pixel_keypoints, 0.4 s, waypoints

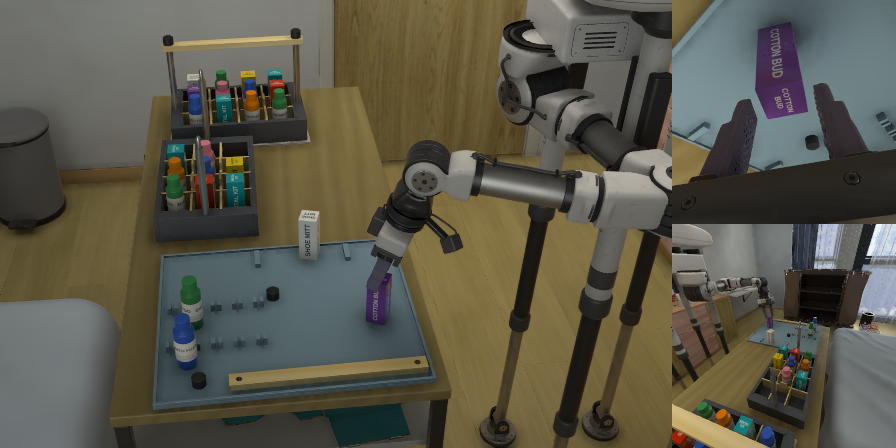R 71 80 1368, -28 72 64, -34 54 -77, 46. Base. Camera 959, 0 -82 -58

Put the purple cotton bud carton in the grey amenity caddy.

R565507508547568508536603508 B500500500
